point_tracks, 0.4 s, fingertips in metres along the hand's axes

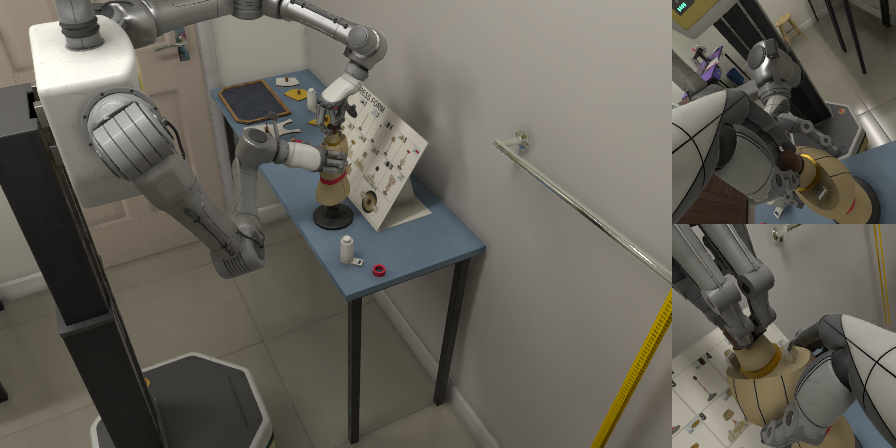R -18 -193 1617, 48 -8 87, 84 34 -43, 73, tips 11 5 134, 26 93 136, 7 94 135, -11 93 131. L -9 -260 1565, 1 77 64, 81 -38 45, 18, tips 16 -33 134, 25 -68 135, 7 -67 134, -11 -46 60. Base. Camera 1916, -1 -77 -64
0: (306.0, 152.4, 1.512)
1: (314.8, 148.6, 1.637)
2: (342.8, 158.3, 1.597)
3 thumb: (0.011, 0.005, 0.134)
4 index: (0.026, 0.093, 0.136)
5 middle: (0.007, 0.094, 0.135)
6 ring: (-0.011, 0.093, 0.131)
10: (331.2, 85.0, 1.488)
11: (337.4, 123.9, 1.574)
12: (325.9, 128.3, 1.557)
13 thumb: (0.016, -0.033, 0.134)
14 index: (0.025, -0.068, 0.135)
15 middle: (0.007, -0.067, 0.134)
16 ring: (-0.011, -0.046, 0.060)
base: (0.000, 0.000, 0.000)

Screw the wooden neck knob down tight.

0: (311.1, 153.7, 1.507)
1: (316.4, 150.2, 1.630)
2: (341.8, 156.5, 1.604)
3 thumb: (0.011, 0.036, 0.131)
4 index: (0.024, 0.076, 0.134)
5 middle: (0.007, 0.084, 0.134)
6 ring: (-0.010, 0.088, 0.131)
10: (331.4, 84.2, 1.489)
11: (334.9, 123.9, 1.572)
12: (328.7, 126.9, 1.560)
13 thumb: (0.011, -0.072, 0.116)
14 index: (0.022, -0.044, 0.125)
15 middle: (0.006, -0.052, 0.127)
